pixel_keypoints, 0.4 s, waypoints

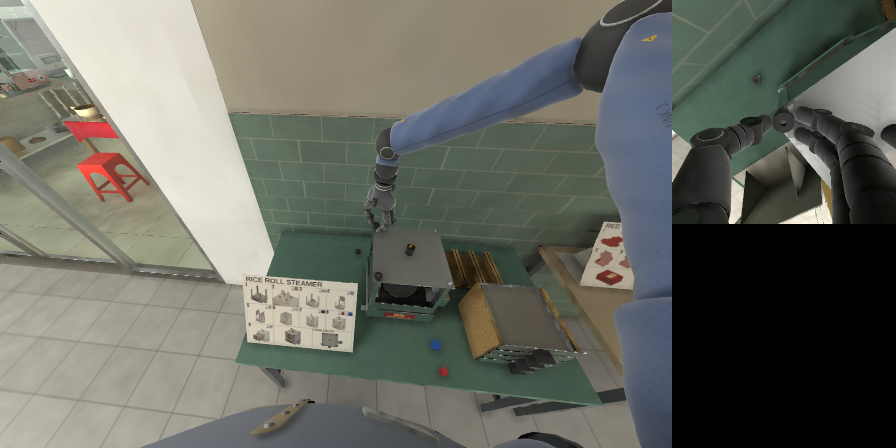R 168 -1 921, 0 71 71, 70 50 -50, 27, tips 0 -26 176, 15 22 177, -15 25 177. Base. Camera 976, 0 -70 -72

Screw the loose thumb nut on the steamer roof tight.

R544464500536498486544497514t500503499i500500500m500500500 B500500500
